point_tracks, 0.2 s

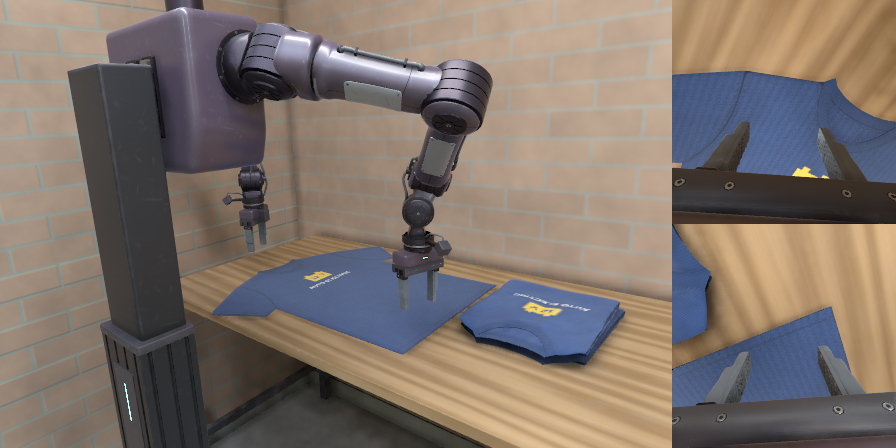R 186 172 1041, 5 97 24, -86 16 -49, 70. L -251 65 1465, 5 97 24, 30 -24 92, 71. Base. Camera 522, -5 -97 -24
0: (417.1, 248.1, 1.013)
1: (432.1, 294.2, 1.063)
2: (401.8, 303.7, 1.019)
10: (252.8, 206.4, 1.436)
11: (262.6, 239.3, 1.506)
12: (249.4, 247.4, 1.423)
base: (0.000, 0.000, 0.000)

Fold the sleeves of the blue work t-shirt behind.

0: (416.9, 251.5, 1.024)
1: (430.5, 296.5, 1.078)
2: (402.9, 307.0, 1.027)
10: (251.3, 212.3, 1.438)
11: (262.4, 245.1, 1.505)
12: (246.6, 253.0, 1.428)
